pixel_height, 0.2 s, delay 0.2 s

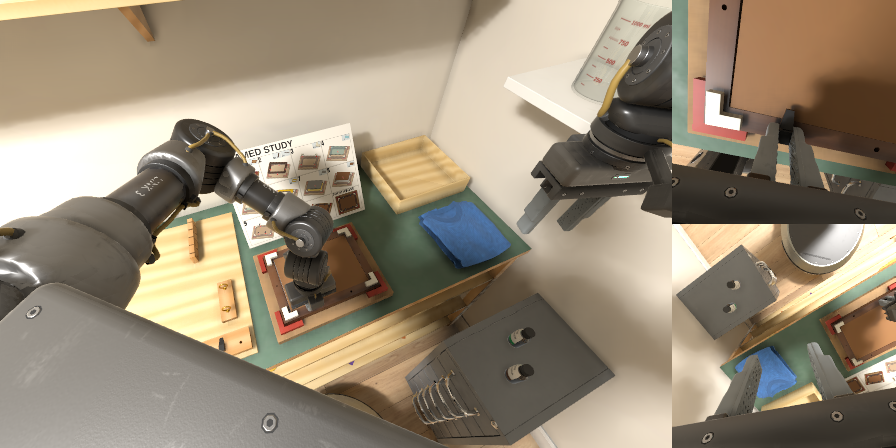R 296 307 243, 0 100 0, -100 0 -8, 50. L -59 705 285, 0 100 0, 91 0 41, 13. Base. Head 20 52. Camera 768, 0 79 62, 100 0 0

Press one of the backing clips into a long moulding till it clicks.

R546221461 L312305053500500500487 B500500500 E500500
